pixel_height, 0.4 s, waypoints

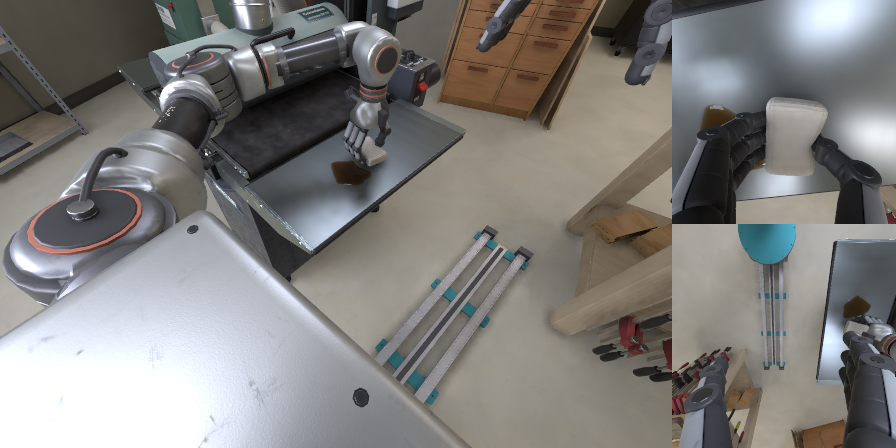R 249 120 336, 0 100 0, -75 0 66, 126, tips 0 -75 145, 23 74 147, 0 74 147, -23 74 147. L 81 457 592, 0 100 0, 86 0 50, 42, tips 0 36 145, 23 -23 147, 0 -24 147, -23 -24 147. Base. Camera 460, 0 80 60, 100 0 0

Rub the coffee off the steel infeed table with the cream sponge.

R561046340 L345160000500500500485t500495500i500502499m500502499r500502500 B500500500
